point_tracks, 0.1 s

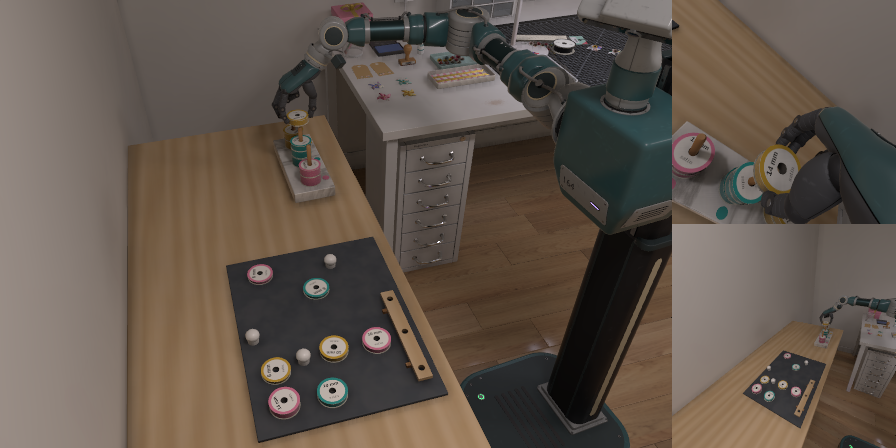R -98 -278 1532, 2 77 64, -95 21 -22, 49, tips 15 14 124, 24 78 125, 6 78 125, -10 42 56, -22 42 51. Base. Camera 948, -3 -76 -64
0: (293.6, 70.4, 1.456)
1: (309.5, 111.9, 1.540)
2: (283.5, 116.4, 1.525)
3: (0.015, 0.014, 0.124)
4: (0.024, 0.078, 0.125)
5: (0.006, 0.078, 0.125)
6: (-0.010, 0.042, 0.056)
7: (-0.022, 0.042, 0.051)
base: (0.000, 0.000, 0.000)

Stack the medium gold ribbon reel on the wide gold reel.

0: (288.4, 60.6, 1.496)
1: (301.6, 101.9, 1.579)
2: (281.6, 105.1, 1.568)
3: (0.016, 0.029, 0.122)
4: (0.023, 0.070, 0.124)
5: (0.006, 0.070, 0.123)
7: (-0.022, 0.042, 0.050)
